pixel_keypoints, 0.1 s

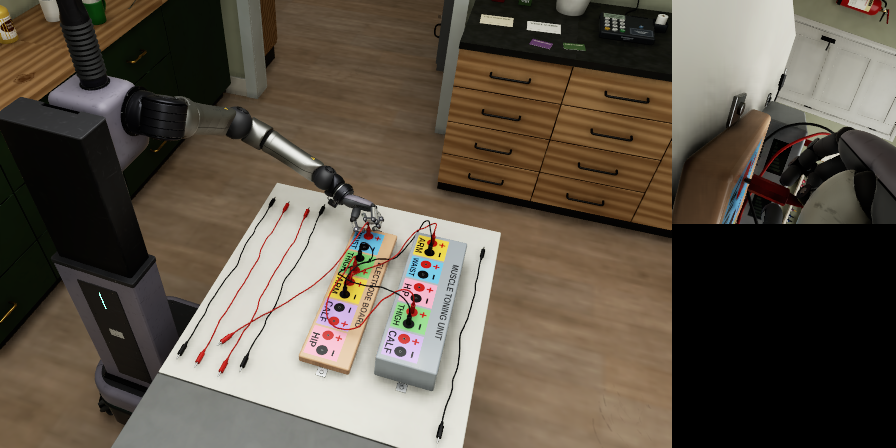R 91 23 1611, 14 96 -25, 98 -17 -9, 10, tips 14 23 90, 14 55 91, 5 37 59, -8 34 53. Base. Camera 1185, 1 -72 -69

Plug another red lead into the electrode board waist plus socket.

R527446497526508496537507498t500500500i500500500m500500502r500500502 B500500500
